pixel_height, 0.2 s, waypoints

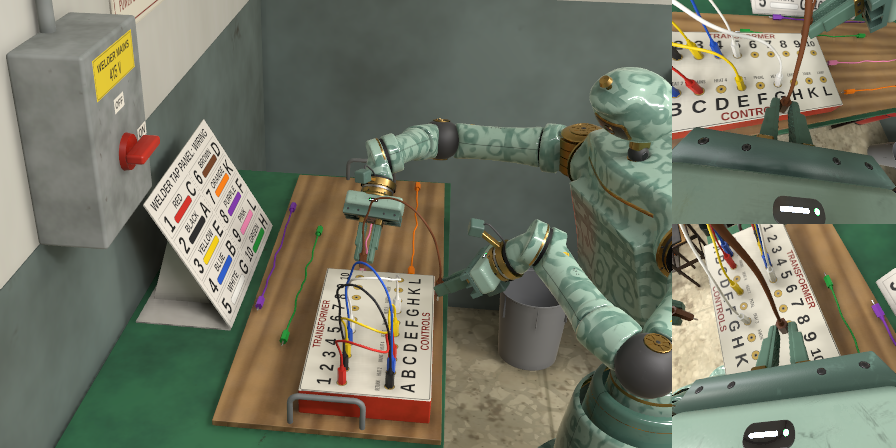R 63 855 1439, -20 71 -67, -97 -2 26, 14. L 205 855 1331, -70 62 36, 46 0 89, 14. Base. Camera 993, 0 48 88, 100 -1 0

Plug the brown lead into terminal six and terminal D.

R362259136500500500486 L437290136500500500486 B500500500
